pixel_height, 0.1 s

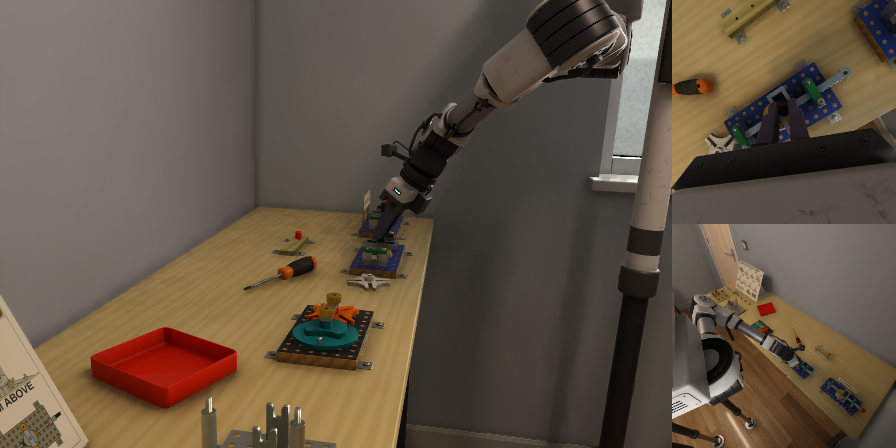R 98 289 1191, -44 86 26, 52 1 85, 14. Base. Camera 350, 1 23 97, 100 -3 0

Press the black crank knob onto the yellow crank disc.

R380236048500500499486 B500500500
